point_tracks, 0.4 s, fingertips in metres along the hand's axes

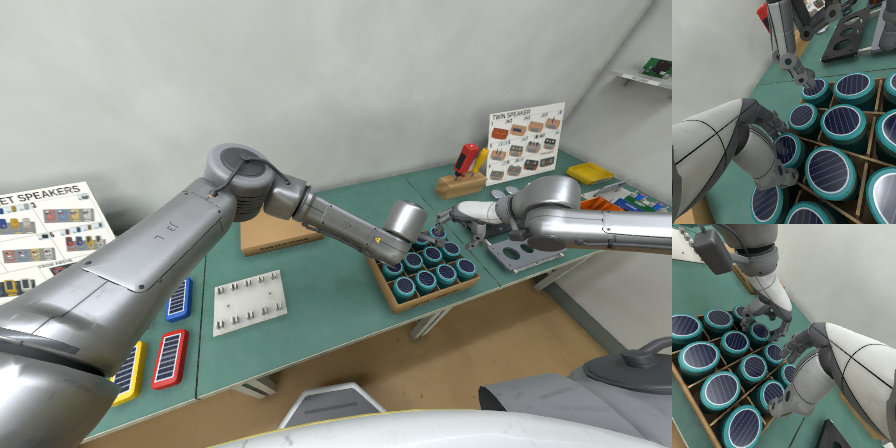R 334 39 633, 0 67 74, -67 -55 50, 68, tips 12 9 134, 26 93 136, 7 93 136, -11 43 71. L 207 59 704, 0 67 74, -37 69 -62, 49, tips 13 -18 134, 27 -84 135, 7 -83 135, -11 -46 60. Base. Camera 649, 0 -67 -74
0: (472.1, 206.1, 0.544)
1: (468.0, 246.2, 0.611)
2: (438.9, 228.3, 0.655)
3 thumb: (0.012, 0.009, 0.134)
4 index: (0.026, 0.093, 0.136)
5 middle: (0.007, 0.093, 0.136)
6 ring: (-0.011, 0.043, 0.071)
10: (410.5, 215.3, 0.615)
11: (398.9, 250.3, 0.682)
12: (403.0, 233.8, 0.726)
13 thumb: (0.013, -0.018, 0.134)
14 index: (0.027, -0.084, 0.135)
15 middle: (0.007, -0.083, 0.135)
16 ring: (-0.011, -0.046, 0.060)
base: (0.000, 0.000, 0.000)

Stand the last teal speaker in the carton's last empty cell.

0: (472.1, 206.1, 0.544)
1: (468.2, 246.3, 0.611)
2: (438.9, 228.2, 0.655)
10: (409.8, 216.9, 0.619)
11: (398.5, 251.3, 0.687)
12: (402.5, 235.3, 0.729)
13 thumb: (0.013, -0.017, 0.134)
14 index: (0.027, -0.085, 0.135)
15 middle: (0.007, -0.084, 0.135)
